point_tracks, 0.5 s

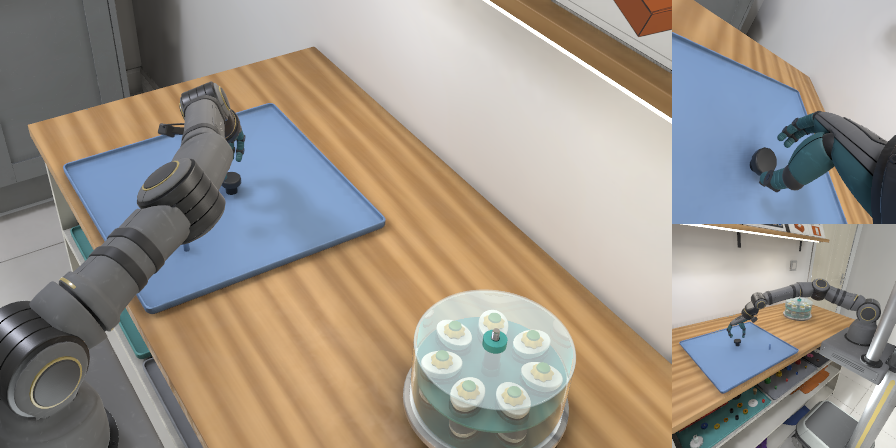R -189 -105 1620, 0 77 64, 26 -62 74, 47, tips 13 10 105, 20 69 106, 5 69 106. Base. Camera 1021, 0 -77 -64
0: (223.2, 106.0, 1.543)
1: (221.6, 174.6, 1.595)
2: (234.5, 153.2, 1.645)
3: (0.013, 0.010, 0.105)
4: (0.020, 0.069, 0.106)
5: (0.005, 0.069, 0.106)
base: (0.000, 0.000, 0.000)

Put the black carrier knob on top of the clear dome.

0: (224.6, 116.1, 1.556)
1: (223.0, 183.9, 1.608)
2: (235.8, 162.3, 1.657)
3: (0.013, 0.009, 0.105)
